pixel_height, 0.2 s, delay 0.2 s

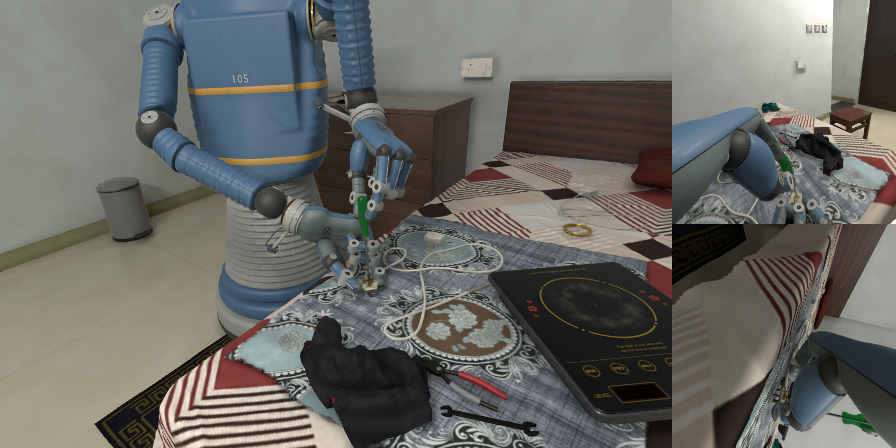R 41 495 761, 40 40 -83, 87 11 48, 20, tips 26 42 198, 28 105 201, 11 72 101, -19 69 90. L 48 323 782, -24 89 -39, -56 20 80, 5, tips 29 -53 198, 29 -95 200, 11 -72 101, -19 -69 90. Camera 518, -3 41 91, 100 6 0

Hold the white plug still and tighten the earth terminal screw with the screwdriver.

R366280024500500500485t500510498i501490498m500500500r500500500 L365199213501494501495t497487496i502511497m500500500r500500500
